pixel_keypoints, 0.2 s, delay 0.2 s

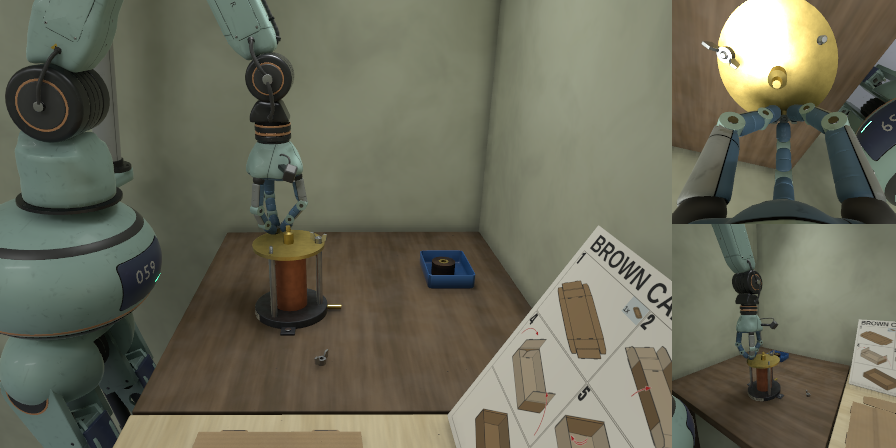R -104 1 934, 0 94 35, -99 -5 13, 12, tips 0 -13 146, 11 6 146, -14 7 147. Camera 1274, 0 -94 -35

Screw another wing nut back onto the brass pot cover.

R437402502448504494432498510t500499500i501501500m500501500
